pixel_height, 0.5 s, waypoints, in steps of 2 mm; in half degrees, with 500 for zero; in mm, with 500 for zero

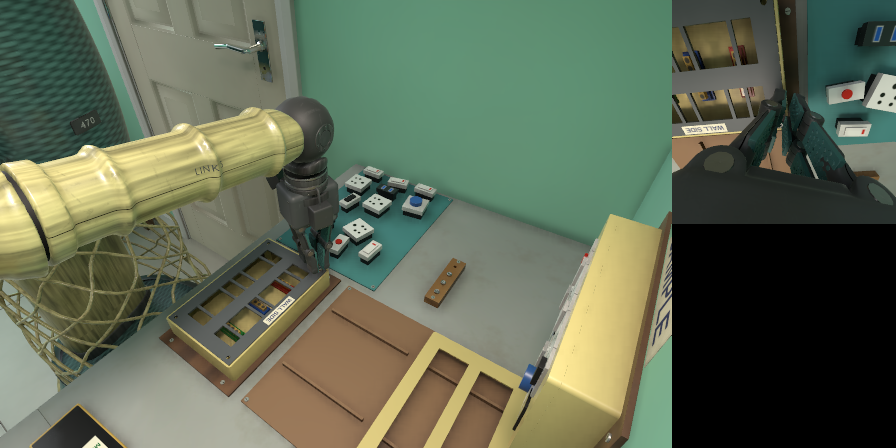R -56 480 496, 0 100 -1, 86 1 51, 8. Camera 1321, -2 64 77, 100 4 0

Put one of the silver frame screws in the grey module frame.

R323254420501621498493
